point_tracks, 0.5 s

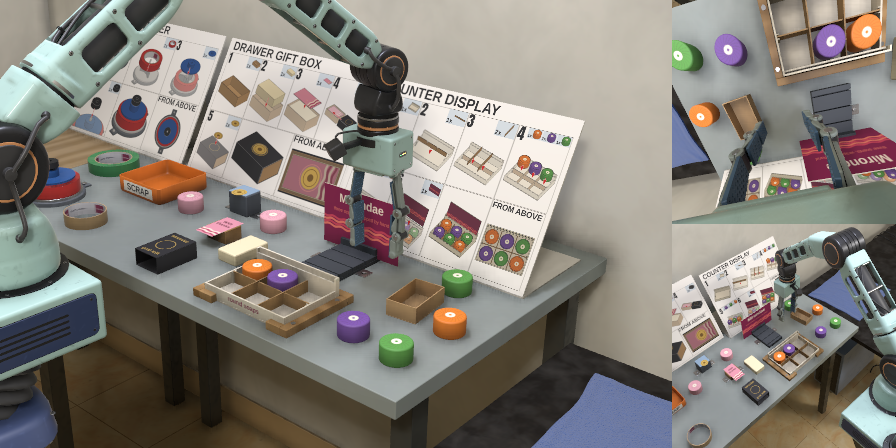R 65 23 1567, 0 92 39, -78 -24 58, 64. Base. Camera 739, 0 -92 -40
0: (376.5, 166.4, 1.520)
1: (396.9, 243.9, 1.543)
2: (354.7, 230.5, 1.592)
base: (0.000, 0.000, 0.000)

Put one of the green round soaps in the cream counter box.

0: (449.3, 171.6, 1.510)
1: (472.3, 246.2, 1.544)
2: (420.7, 238.7, 1.571)
